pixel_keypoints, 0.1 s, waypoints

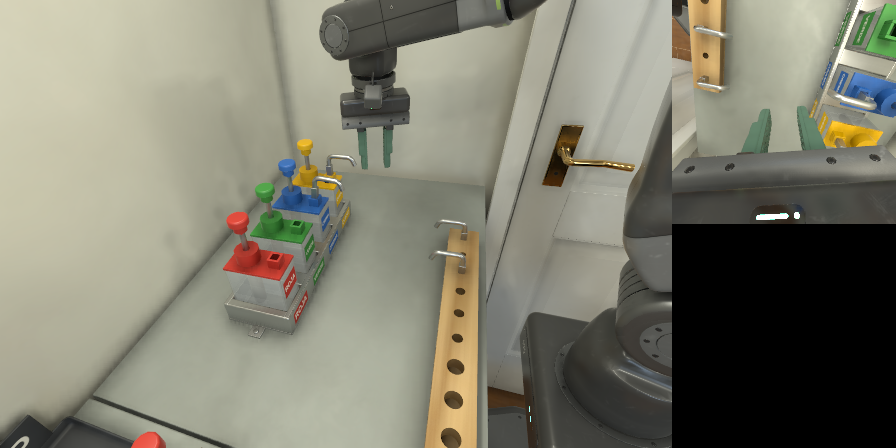R 73 -117 641, 9 79 60, -100 7 6, 30. Base. Camera 516, -7 -79 -61

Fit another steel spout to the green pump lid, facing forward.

R555316509568414499541412517 B500500500
